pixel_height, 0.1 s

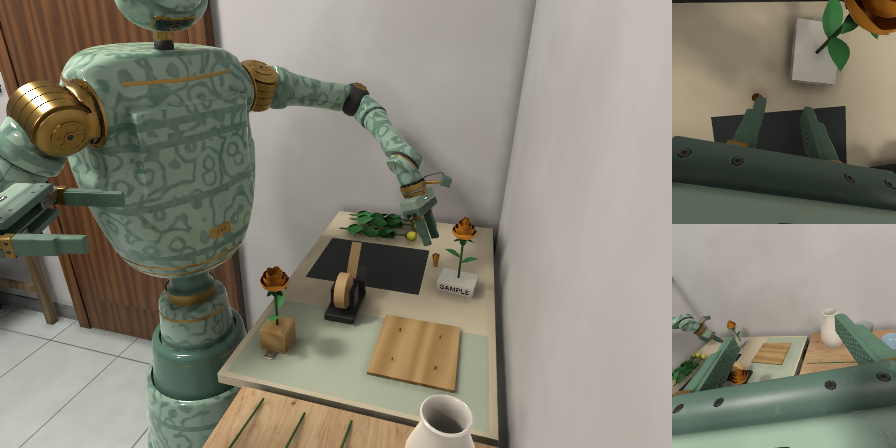R -300 227 503, 99 7 8, 8 5 -100, 110. L 244 525 1037, 34 91 -23, -55 0 -84, 40. Base. Camera 626, 0 42 91, 100 1 0

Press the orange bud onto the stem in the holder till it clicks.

R096219399 L437236093500492500500 B500500500
